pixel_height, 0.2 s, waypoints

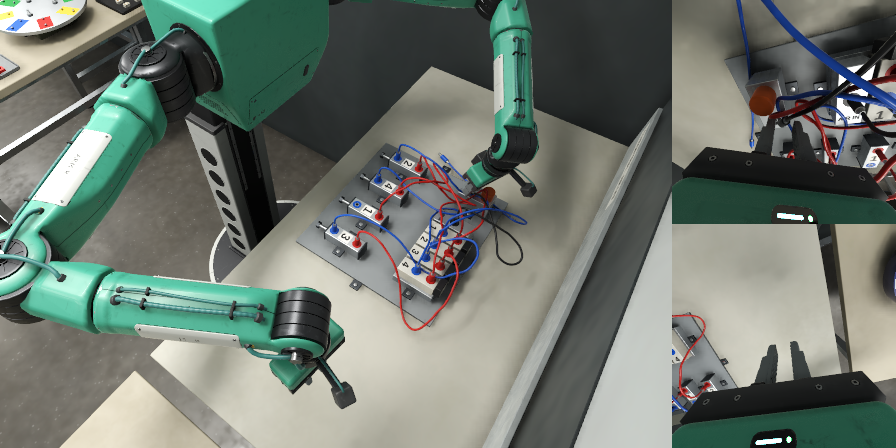R -43 743 218, 2 100 0, -69 1 -72, 20. L 338 864 707, -14 96 24, -86 0 -51, 25. Base. Camera 956, 0 82 57, 100 1 0

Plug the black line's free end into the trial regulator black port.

R312370214500500500500 L471188090 B500500500
